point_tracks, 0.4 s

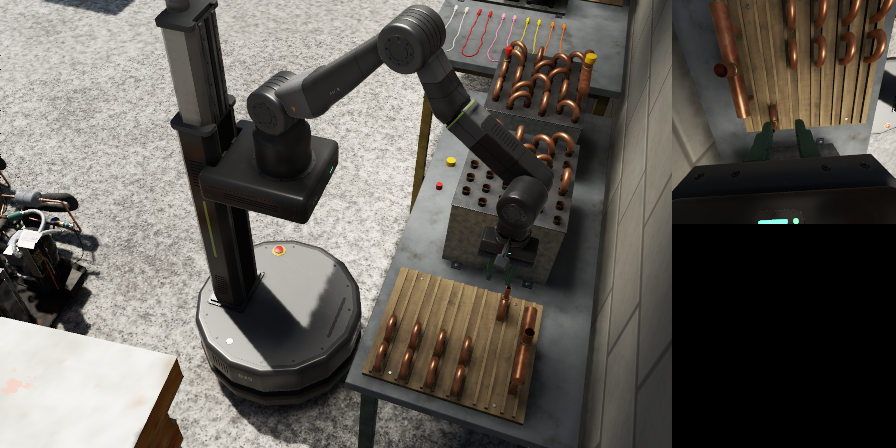R 350 112 1360, 1 68 74, -94 -25 23, 30. Base. Camera 1254, 0 -68 -73
0: (509.5, 238.4, 1.272)
1: (510.2, 278.4, 1.354)
2: (486.9, 272.2, 1.366)
base: (0.000, 0.000, 0.000)

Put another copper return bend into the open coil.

0: (485.7, 280.6, 1.263)
1: (487.8, 318.5, 1.345)
2: (464.5, 311.9, 1.357)
